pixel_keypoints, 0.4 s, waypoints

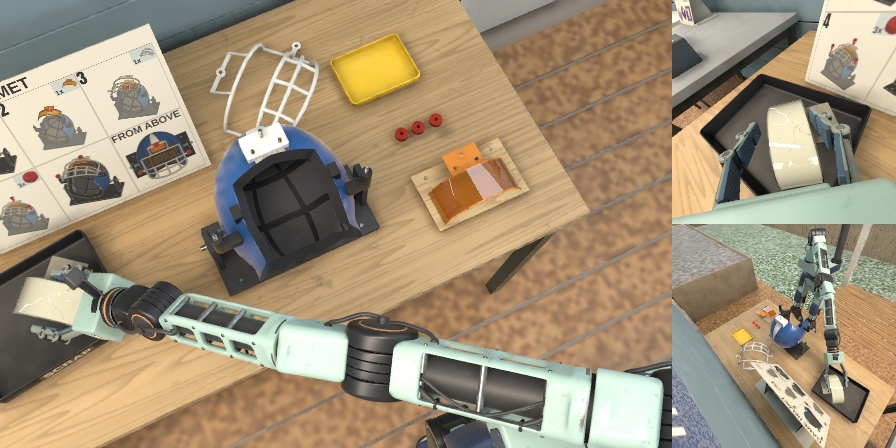R -483 134 1215, -80 2 60, 21 -93 31, 85. Base. Camera 1976, 0 -31 -95

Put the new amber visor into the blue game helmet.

R257614495206655496226566496 B500500500
